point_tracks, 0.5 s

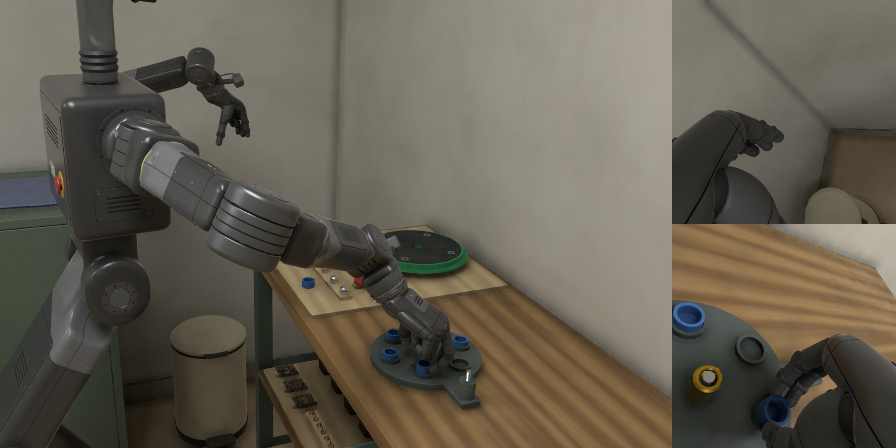R 148 232 1191, 0 93 37, 93 13 -33, 21, tips 15 29 124, 24 65 125, 6 64 125, -10 43 56, -22 42 51. L -275 -232 1879, -3 94 35, -49 29 -82, 96, tips 15 12 123, 21 -106 124, 4 -106 125, -13 -107 122, -28 -104 102. Base. Camera 668, 3 -94 -35
0: (426.0, 297.5, 1.146)
1: (411.1, 358.2, 1.198)
2: (434.7, 362.9, 1.184)
3: (0.015, 0.029, 0.124)
4: (0.024, 0.065, 0.125)
5: (0.006, 0.064, 0.125)
6: (-0.010, 0.043, 0.056)
7: (-0.022, 0.042, 0.051)
10: (230.7, 90.8, 1.837)
11: (218.2, 140.2, 1.831)
12: (244.8, 131.9, 1.927)
13: (0.015, 0.012, 0.123)
14: (0.021, -0.106, 0.124)
15: (0.004, -0.106, 0.125)
16: (-0.013, -0.107, 0.122)
17: (-0.028, -0.104, 0.102)
base: (0.000, 0.000, 0.000)

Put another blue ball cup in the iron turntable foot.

0: (426.2, 299.4, 1.148)
1: (409.3, 359.5, 1.201)
2: (437.0, 365.1, 1.185)
3: (0.015, 0.026, 0.125)
4: (0.024, 0.070, 0.125)
5: (0.006, 0.069, 0.125)
6: (-0.011, 0.042, 0.056)
7: (-0.021, 0.041, 0.051)
10: (230.7, 90.8, 1.837)
11: (218.1, 140.2, 1.831)
12: (244.7, 131.9, 1.926)
